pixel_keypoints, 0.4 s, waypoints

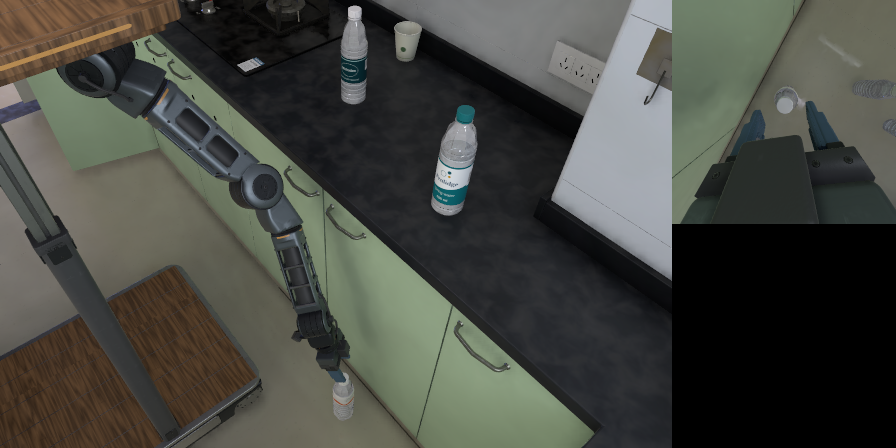R 16 387 1458, 31 67 68, -18 74 -65, 60. Camera 1643, -1 -67 -74

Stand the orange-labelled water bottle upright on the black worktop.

R491696536507708533502747535
